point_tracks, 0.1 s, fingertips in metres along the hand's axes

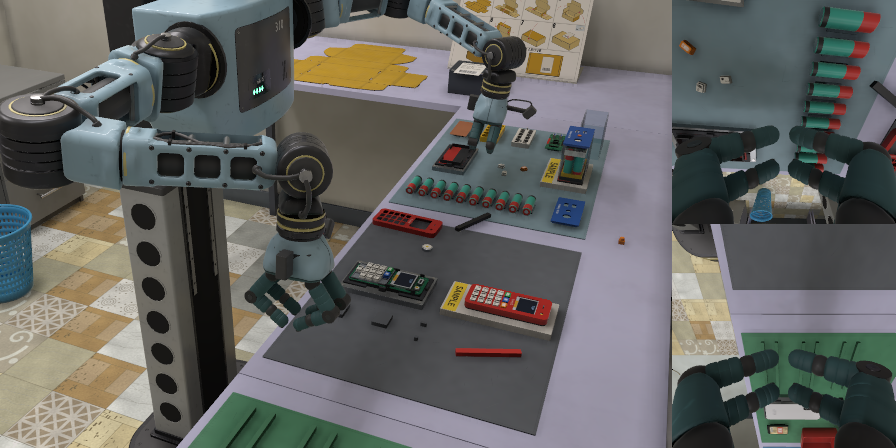R -51 134 938, -5 93 37, 92 19 -34, 7, tips 19 -12 110, 19 12 109, -19 12 109, -19 -12 109. L 315 -154 1566, -12 86 49, -32 44 -84, 8, tips 19 12 109, 19 -12 109, -19 -12 109, -19 12 109. Base. Camera 1492, 0 -88 -48
0: (299.1, 241.6, 0.893)
1: (286.3, 323.5, 0.942)
2: (305.3, 328.5, 0.933)
3 thumb: (0.019, -0.012, 0.110)
4 index: (0.019, 0.012, 0.109)
5 middle: (-0.019, 0.012, 0.109)
6 ring: (-0.019, -0.012, 0.109)
10: (492.0, 99.8, 1.507)
11: (478.8, 154.3, 1.554)
12: (480.7, 149.8, 1.577)
13 thumb: (0.019, 0.012, 0.109)
14 index: (0.019, -0.012, 0.109)
15 middle: (-0.019, -0.012, 0.109)
16 ring: (-0.019, 0.012, 0.109)
base: (0.000, 0.000, 0.000)

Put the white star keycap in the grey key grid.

0: (299.3, 241.5, 0.893)
1: (286.3, 323.5, 0.942)
2: (305.6, 328.6, 0.933)
3 thumb: (0.019, -0.013, 0.109)
5 middle: (-0.019, 0.011, 0.108)
10: (504.4, 96.9, 1.563)
11: (491.1, 149.4, 1.611)
12: (492.7, 145.0, 1.634)
15 middle: (-0.019, -0.011, 0.108)
16 ring: (-0.019, 0.011, 0.109)
